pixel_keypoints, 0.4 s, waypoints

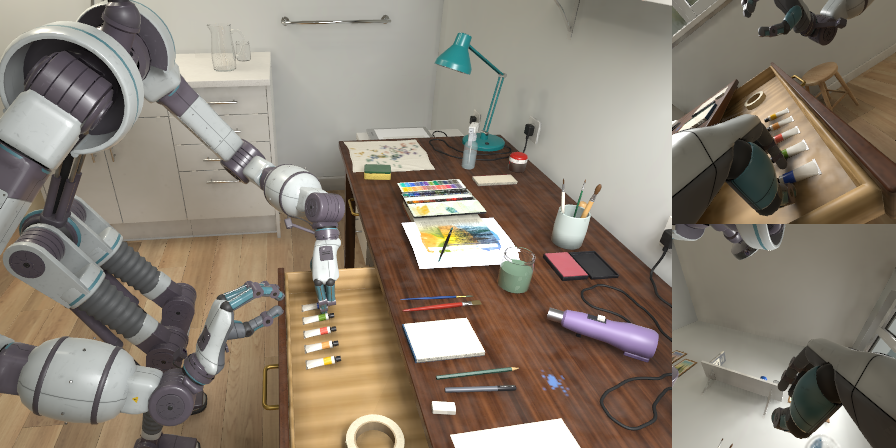R -126 156 967, 86 -27 42, -1 -85 -52, 28, tips 22 33 153, 30 82 155, 6 82 154. L -34 209 1294, 0 88 48, -14 -47 87, 13, tips 22 -34 152, 23 -82 154, 9 -54 93. Camera 863, 0 -86 -51

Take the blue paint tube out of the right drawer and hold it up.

R379649500438628498436603502t500499500i500500500m500501500 L486563505486612506487626501t498501501i500500500m500500500
